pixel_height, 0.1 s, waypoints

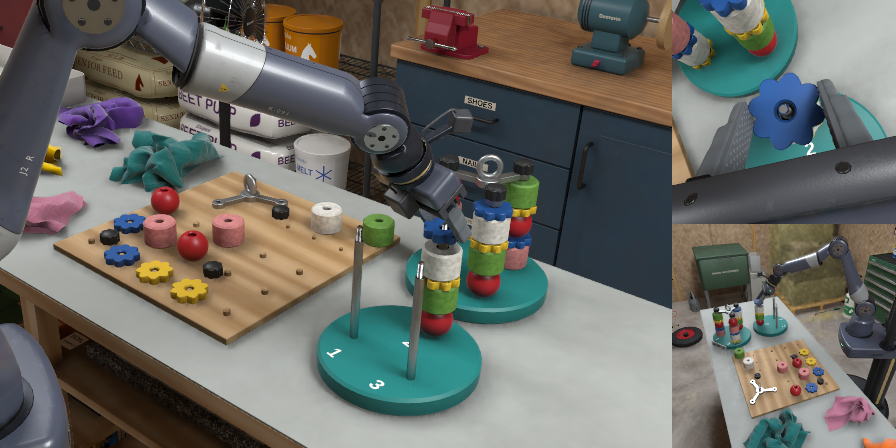R 165 517 1024, 47 80 38, 63 0 -78, 53. Base. Camera 719, 2 45 89, 100 -4 0

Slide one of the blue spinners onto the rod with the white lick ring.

R443234185500500500518 B500500500
